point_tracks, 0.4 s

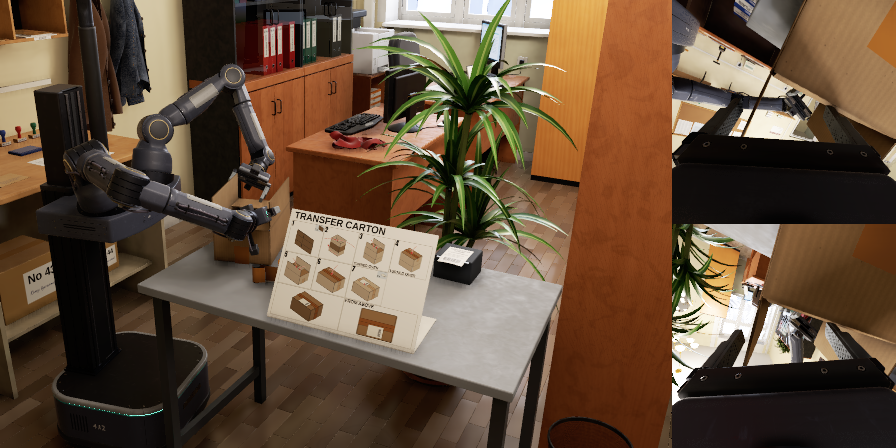R -237 -25 2124, 17 -13 98, -92 33 20, 109. L -310 -111 2336, -18 58 -80, 91 40 8, 110. Base. Camera 932, 2 -93 -37
0: (247.4, 219.9, 2.006)
1: (277.6, 208.2, 2.110)
2: (240.2, 222.0, 2.137)
10: (254.0, 172.2, 2.431)
11: (261.8, 198.1, 2.341)
12: (226.8, 182.7, 2.330)
base: (0.000, 0.000, 0.000)

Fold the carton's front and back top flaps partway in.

0: (244.0, 222.8, 2.008)
1: (270.1, 209.8, 2.114)
2: (241.4, 227.6, 2.136)
10: (256.7, 174.4, 2.434)
11: (260.8, 201.7, 2.351)
12: (233.5, 184.7, 2.329)
